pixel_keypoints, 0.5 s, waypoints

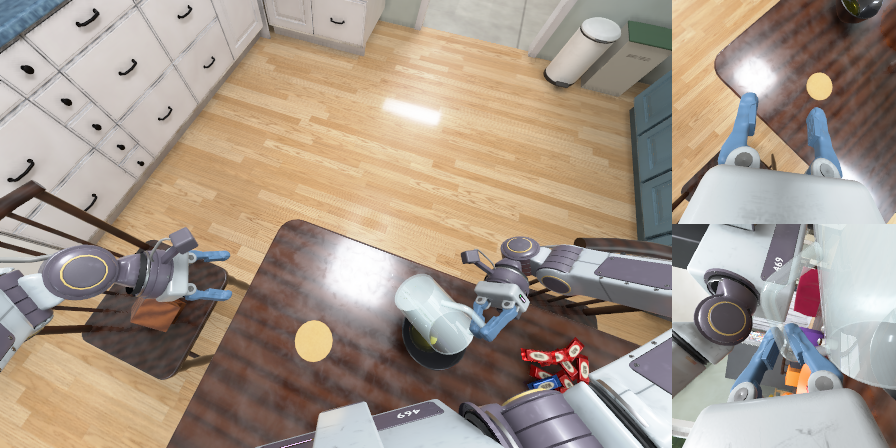R 251 183 427, -64 67 -37, -39 13 91, 2. L -202 90 439, 60 18 78, 21 91 -37, 55. Base. Head -12 68. Camera 1448, 0 -38 -93

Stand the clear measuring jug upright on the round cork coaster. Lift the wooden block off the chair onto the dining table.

R671579499649658505640655494 B500500500 E501500
